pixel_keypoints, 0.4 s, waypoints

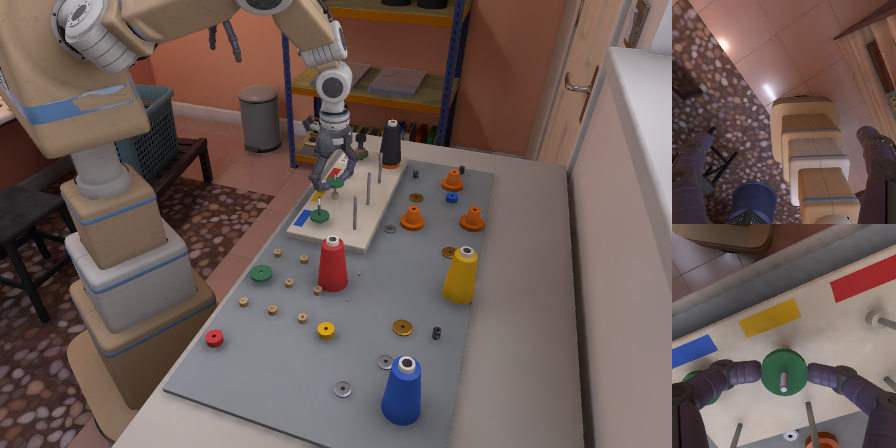R -3 -84 1044, 0 80 59, 70 -42 57, 33, tips 0 -25 129, 0 25 130. L -324 -505 1376, 0 80 60, 64 46 -61, 126, tips 0 75 146, 0 -74 147. Base. Camera 1480, 0 -80 -60

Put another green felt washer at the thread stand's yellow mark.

R498382514490461515505448511t500501500i500498499 L383175500 B500500500
